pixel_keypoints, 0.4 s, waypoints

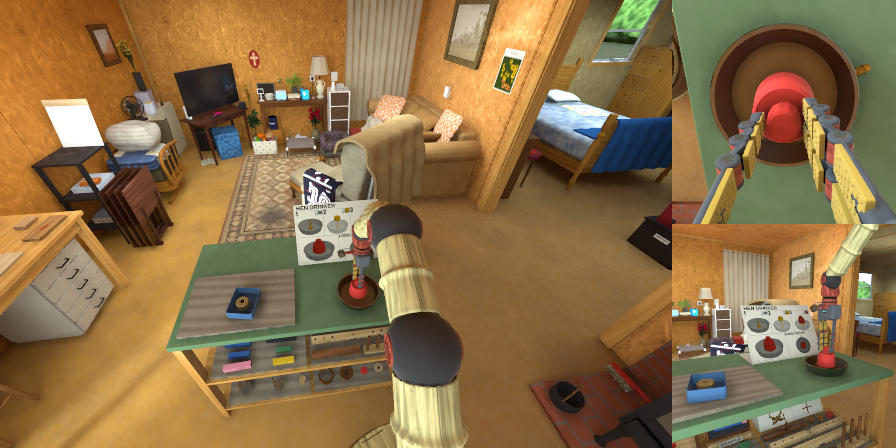R 99 237 1143, 0 78 62, -17 -61 77, 39. Camera 1010, 0 -78 -63

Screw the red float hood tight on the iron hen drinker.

R524552500525593489519569510
